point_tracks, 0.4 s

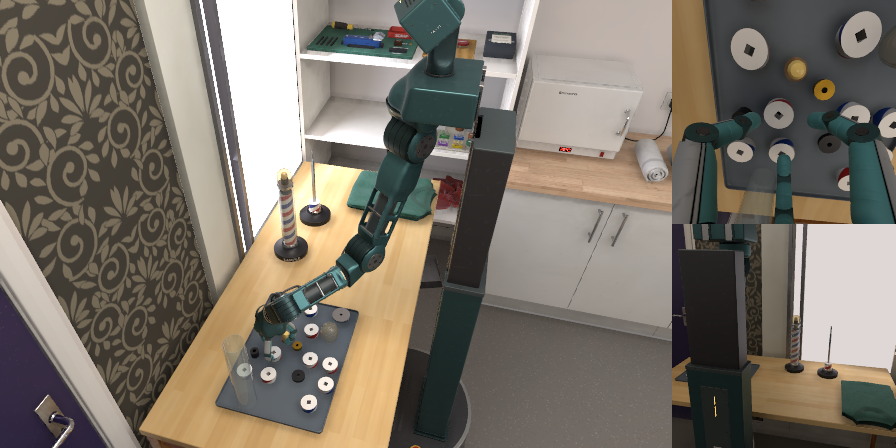R -185 364 1444, -1 75 66, 78 42 -47, 63, tips 0 -40 152, 35 20 152, -35 20 152. Base. Camera 1271, -1 -77 -64
0: (270.2, 319.3, 1.365)
1: (263.6, 336.8, 1.463)
2: (283.5, 351.6, 1.424)
3: (0.000, -0.040, 0.152)
4: (0.035, 0.020, 0.152)
5: (-0.035, 0.020, 0.152)
base: (0.000, 0.000, 0.000)

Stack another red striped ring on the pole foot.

0: (268.7, 338.0, 1.338)
1: (261.8, 356.3, 1.432)
2: (283.7, 369.9, 1.396)
3: (0.000, -0.039, 0.152)
4: (0.034, 0.020, 0.152)
base: (0.000, 0.000, -0.001)
